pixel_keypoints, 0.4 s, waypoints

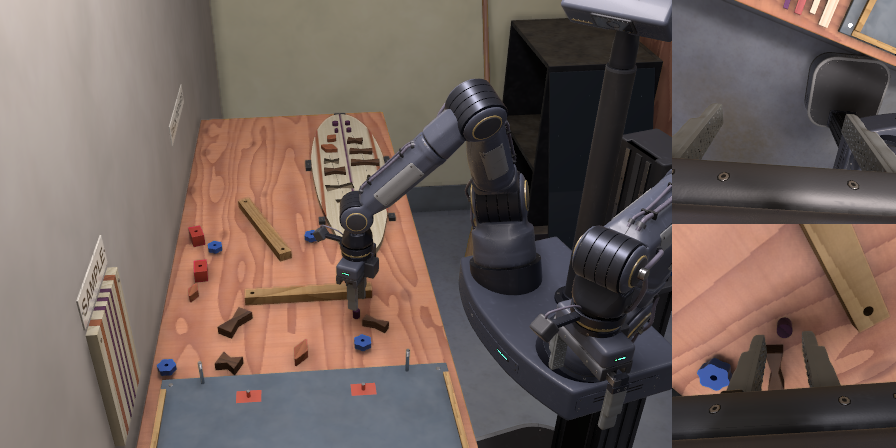R 45 163 1633, 2 84 55, 41 -51 76, 33. L 342 230 1049, 2 84 55, -32 -51 80, 110. Base. Camera 1080, -2 -84 -54

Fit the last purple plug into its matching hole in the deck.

R518559512514635511523614511 B500500500
